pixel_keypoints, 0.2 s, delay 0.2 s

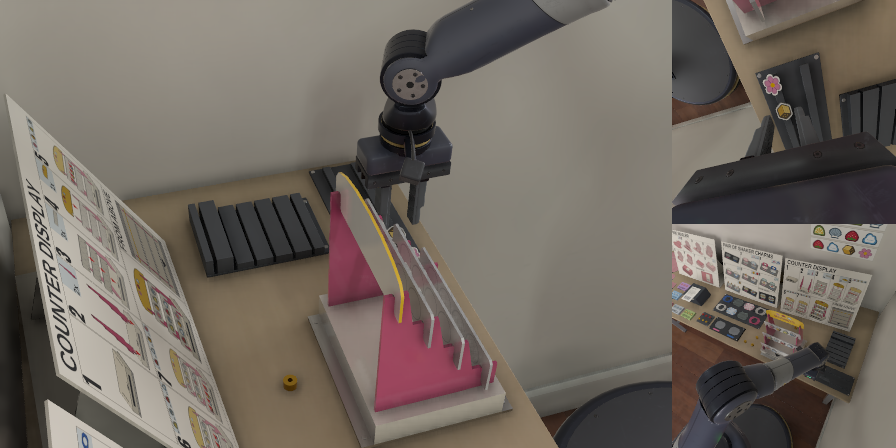R 82 -10 1169, -3 76 65, -95 18 -25, 32. Base. Camera 788, 3 -76 -65

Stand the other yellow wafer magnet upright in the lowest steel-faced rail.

R568377502579484502542494502
